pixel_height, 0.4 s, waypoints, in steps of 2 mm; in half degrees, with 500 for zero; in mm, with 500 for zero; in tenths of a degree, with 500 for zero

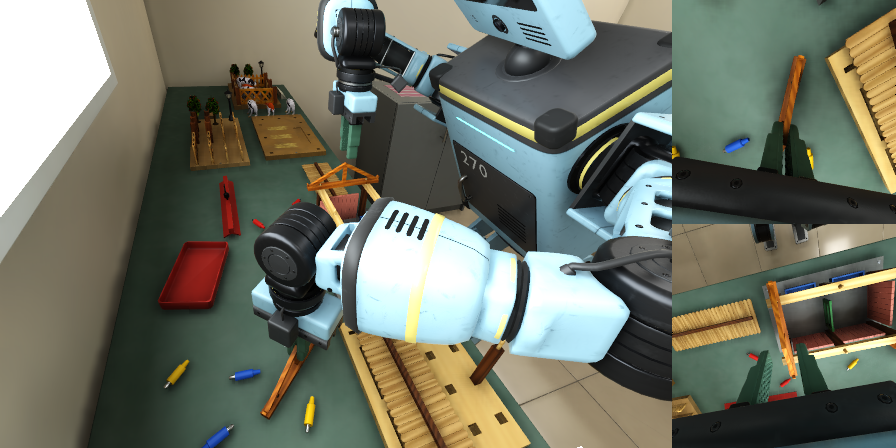R 45 280 615, 0 100 0, 33 0 -94, 30. L -27 437 253, 0 100 0, 90 0 -44, 5. Base. Camera 1281, 4 62 79, 100 -7 0

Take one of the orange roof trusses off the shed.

R345166479501501499500 L297347422500500500495 B500500500
